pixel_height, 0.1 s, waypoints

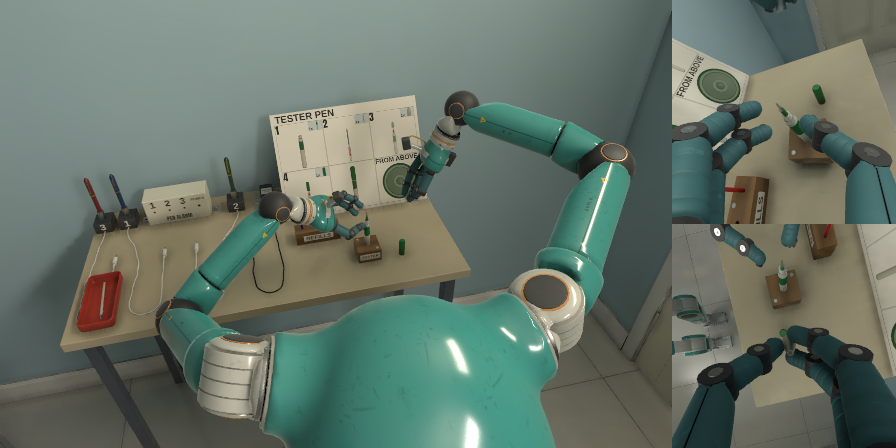R 139 676 950, -42 91 0, -1 0 100, 1, tips 0 -8 146, 12 11 148, -12 8 146. L 10 729 936, 75 49 44, 20 47 -86, 29, tips 0 23 146, 12 -28 147, -12 -18 146. Base. Camera 863, -4 62 78, 100 6 0

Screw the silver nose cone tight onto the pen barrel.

R407193186500500482499t500503499i500499499m500498499 L355221122494496483510t500505500i500501500m500493501 B500501500
